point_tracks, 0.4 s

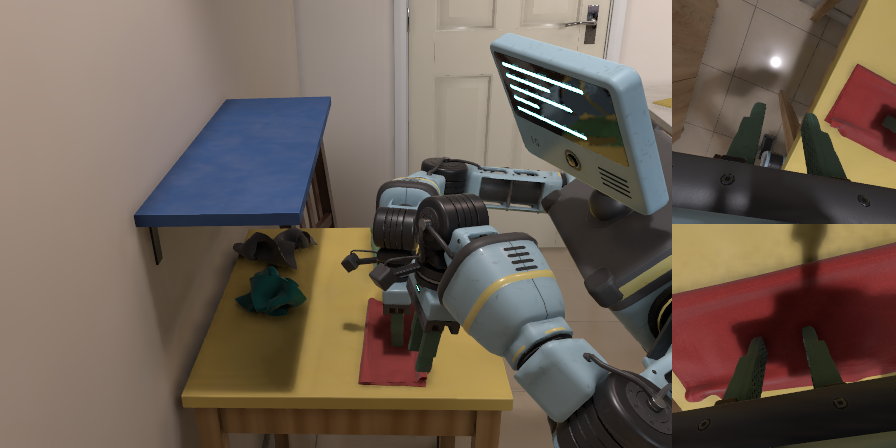R 111 195 1182, 4 90 43, 10 -43 90, 35. L 119 182 926, -14 89 44, -12 -45 89, 36. Base. Camera 715, -5 -90 -44
0: (396.2, 273.3, 1.131)
1: (396.1, 340.2, 1.158)
2: (396.5, 322.4, 1.207)
10: (436.7, 279.5, 0.873)
11: (414.9, 340.0, 0.950)
12: (423.9, 364.6, 0.901)
base: (0.000, 0.000, 0.000)

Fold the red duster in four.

0: (396.4, 277.3, 1.134)
1: (396.2, 343.9, 1.161)
2: (396.7, 326.0, 1.210)
